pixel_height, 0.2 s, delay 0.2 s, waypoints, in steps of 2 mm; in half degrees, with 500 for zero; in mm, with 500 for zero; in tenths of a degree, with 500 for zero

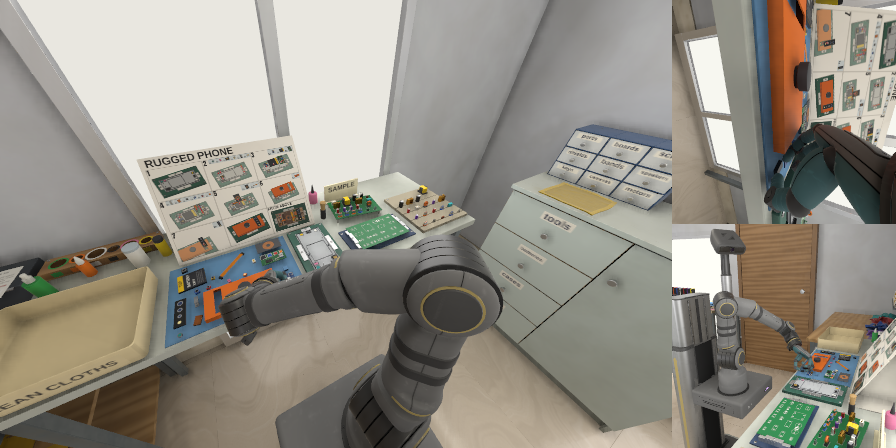R -116 496 353, 56 74 38, -56 0 83, 10, tips 14 23 91, 14 55 92, 5 37 62. Base. Camera 1351, 0 63 78, 100 0 0

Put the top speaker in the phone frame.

R291285427499500501493t501505500i501495500m500500500 B500500501
